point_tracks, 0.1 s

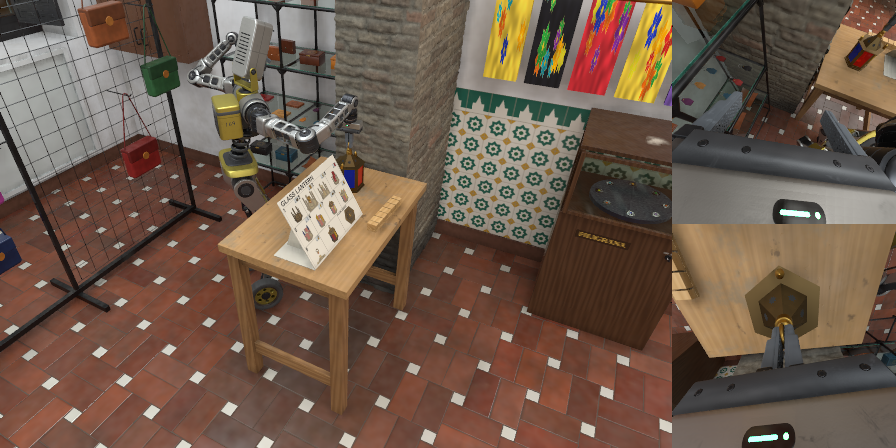R 61 -364 2188, 1 80 59, -93 -22 31, 5. L -381 -847 2536, 76 60 25, -26 64 -72, 110. Base. Camera 1223, -1 -81 -59
0: (348.6, 119.6, 2.117)
1: (350.8, 144.4, 2.184)
2: (345.8, 143.4, 2.192)
10: (245.3, 48.8, 2.507)
11: (258.9, 69.2, 2.489)
12: (268.0, 59.5, 2.583)
base: (0.000, 0.000, 0.000)

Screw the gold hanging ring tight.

0: (348.6, 119.1, 2.115)
1: (354.9, 144.7, 2.177)
2: (341.8, 142.3, 2.197)
10: (245.3, 48.8, 2.507)
11: (258.9, 69.2, 2.490)
12: (268.0, 59.5, 2.583)
